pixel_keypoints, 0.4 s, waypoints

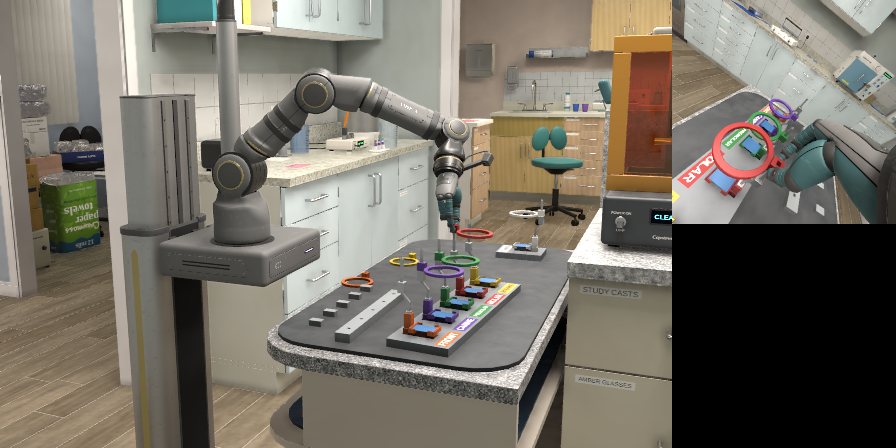R 247 5 1563, 17 98 9, -49 17 -86, 3, tips 13 28 104, 13 49 105, 5 38 53. Base. Camera 481, -1 -98 -19

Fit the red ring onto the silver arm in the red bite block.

R605424502617507500614508503t501512496i502487495m500499501 B500500500
